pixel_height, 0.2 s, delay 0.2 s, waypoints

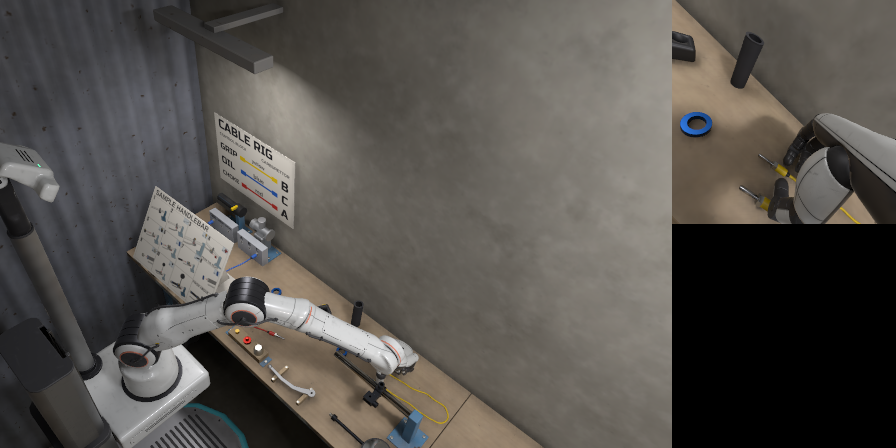R 272 1440 862, -2 100 -9, 53 9 84, 11, tips 24 43 154, 25 90 156, 9 62 105, -14 57 94, -31 56 84. Base. Camera 1439, 5 68 74, 100 -8 0

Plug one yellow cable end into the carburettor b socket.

R384374000500500500490t500506500i501494500m500500500r500500500l500500500 B500500500
